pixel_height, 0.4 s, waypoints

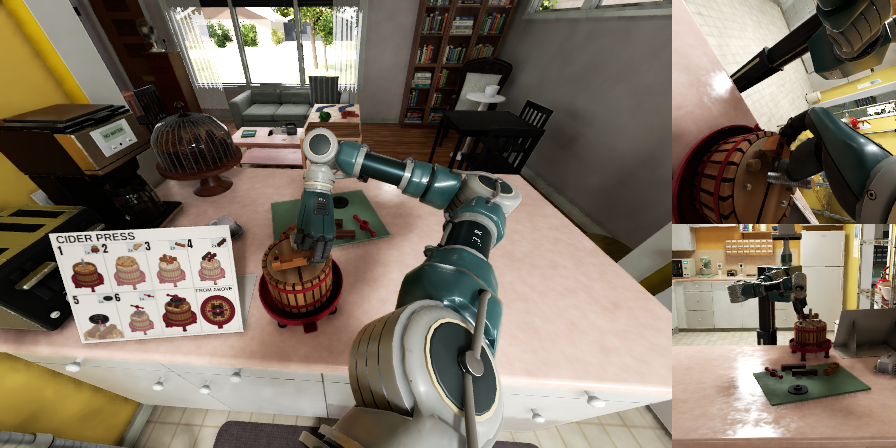R -52 380 328, -32 94 -10, 23 -2 -97, 19, tips 15 28 124, 24 62 125, 7 62 125, -11 42 56, -22 42 51. Base. Head -61 41. Camera 589, 0 66 75, 100 0 0

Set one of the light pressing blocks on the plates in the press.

R311254199497495502485t502524491i497488495m499489495r500500500l500500500 B500500500
